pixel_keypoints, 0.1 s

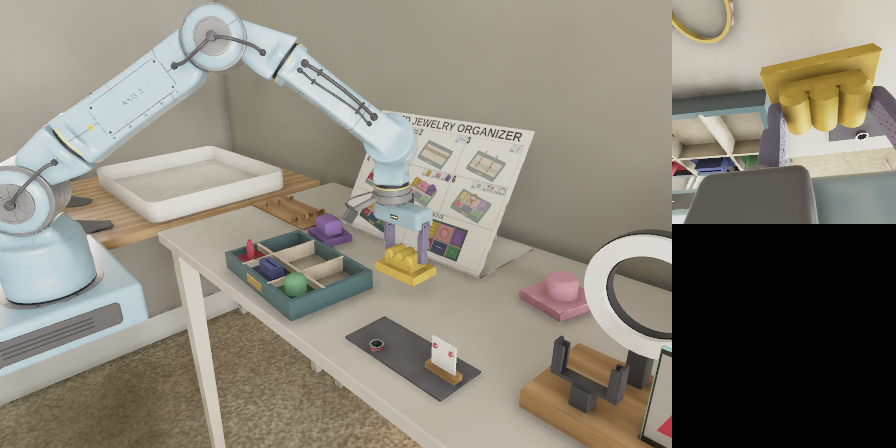R 105 40 927, 6 93 37, 65 25 -72, 65. Camera 481, -5 -93 -37

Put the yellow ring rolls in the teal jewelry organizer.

R531425520516511509551522531
